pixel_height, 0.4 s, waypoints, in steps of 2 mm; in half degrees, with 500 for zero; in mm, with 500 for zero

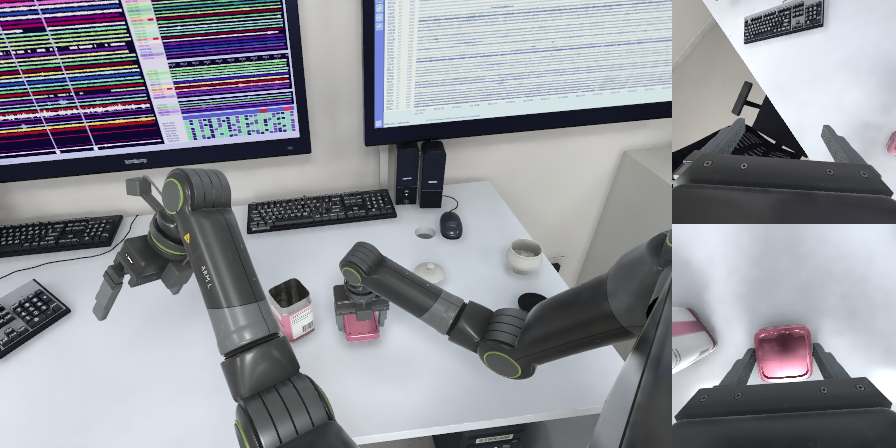R 15 768 673, -2 98 17, 99 0 10, 81. L -311 460 467, -59 81 -2, 51 39 76, 110. Camera 1546, -3 59 81, 100 5 0

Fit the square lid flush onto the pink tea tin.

R354289438501479501490 L140296543
